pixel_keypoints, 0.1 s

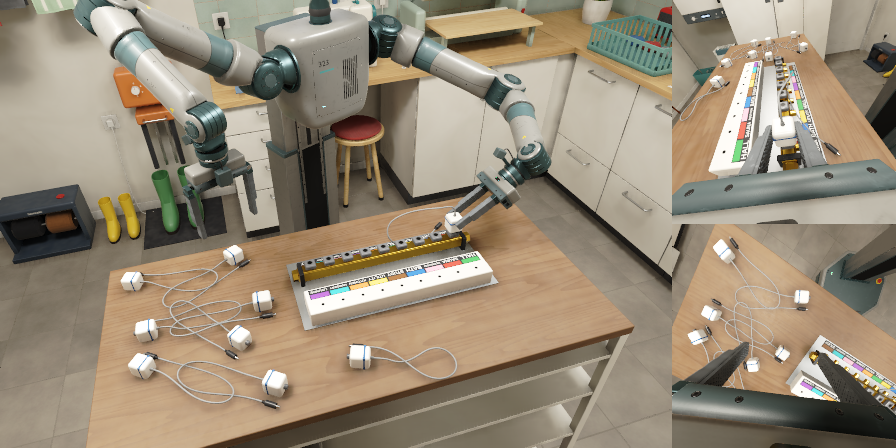R -260 -9 1174, 5 78 62, 77 -42 47, 128. L 334 -13 1353, -76 62 20, -27 -57 77, 39. Base. Camera 949, -5 -79 -62

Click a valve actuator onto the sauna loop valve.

R382431500365513500418474500 L652454506614488503621502509 B500500500
